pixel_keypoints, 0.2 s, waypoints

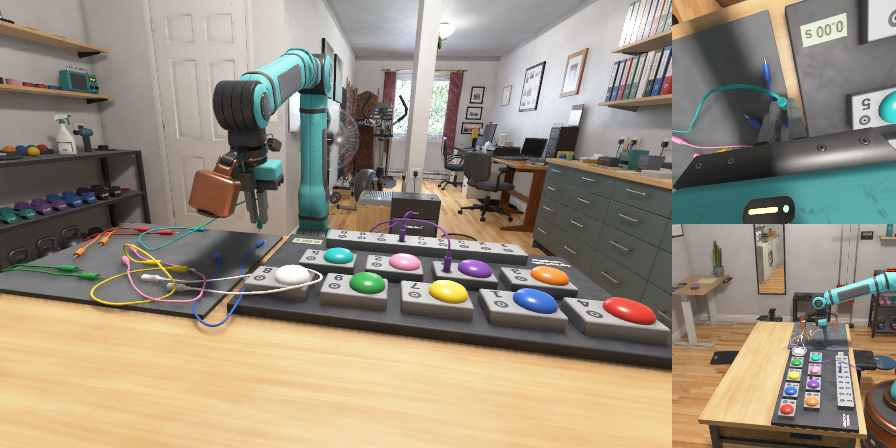R -163 -15 685, 1 87 49, 98 7 -16, 11. Base. Camera 289, 3 -96 -29

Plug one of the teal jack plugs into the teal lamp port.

R409413429429487462436490453 B500500500
